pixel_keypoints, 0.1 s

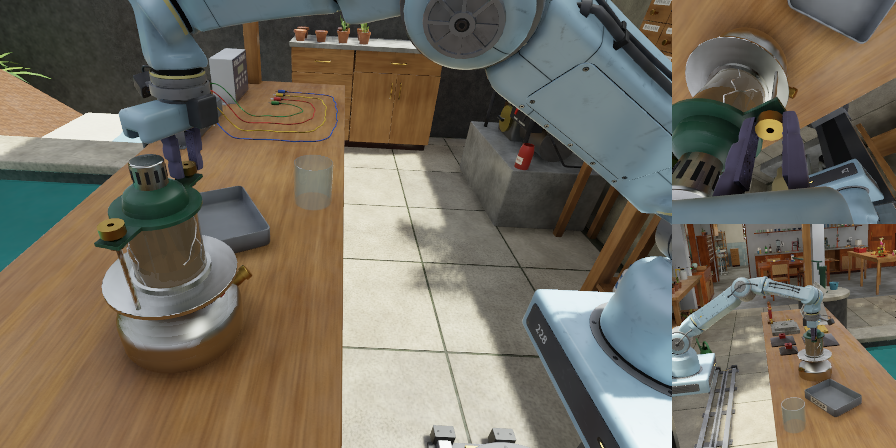R -198 -86 524, -6 83 55, 46 -47 75, 23. Base. Camera 460, 5 -83 -55

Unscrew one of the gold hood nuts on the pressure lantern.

R341268504347412507365397499 B500500500
